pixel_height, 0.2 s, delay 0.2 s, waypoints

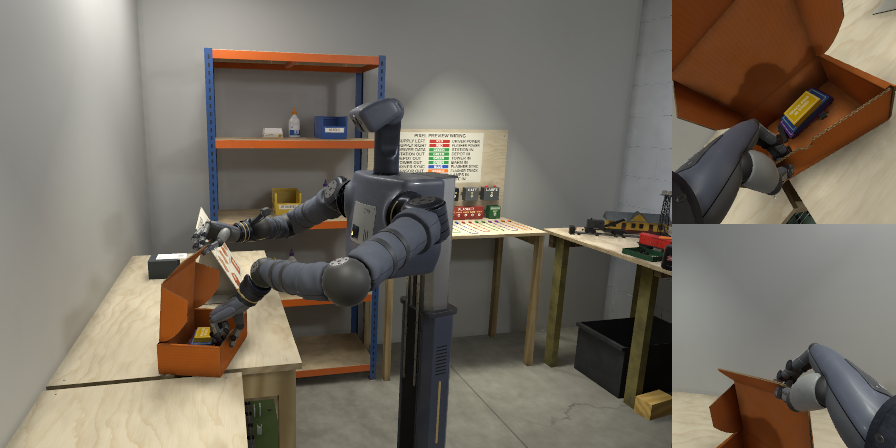R -359 342 1323, -27 48 -84, -82 -57 -7, 0, tips 14 41 124, 23 52 126, 5 53 124, -10 41 58, -21 40 53. L -269 551 1184, 0 100 0, 100 0 -8, 0, tips 16 -38 123, 24 -49 124, 7 -50 124, -10 -43 56, -22 -42 50. Base. Camera 607, 0 20 98, 100 -1 0

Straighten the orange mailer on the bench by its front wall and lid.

R199247269497502477500t507543473i494477488m500483489r500501499l500500499 L227342057500500500501t505465481i494516491m497519487r500500500l501500500 B500500500
